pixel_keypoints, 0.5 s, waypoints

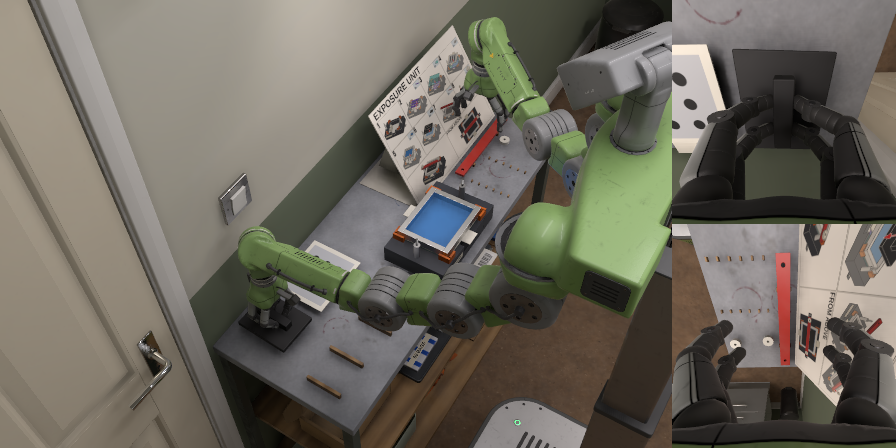R 380 -286 2062, 7 64 76, -82 -39 41, 105, tips 18 -65 147, 18 56 147, -18 57 147, -18 -57 147. L -145 212 1822, 7 64 76, -59 64 -49, 15, tips 18 15 146, 18 -17 146, -18 -17 146, -18 15 146. Base. Camera 1562, -7 -64 -76

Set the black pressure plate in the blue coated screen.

R645283500657344504628329496t500519500i500477500m500478500r500521500 L465538491466589494474582489t500474486i500538477m500537478r500464478 B500500500
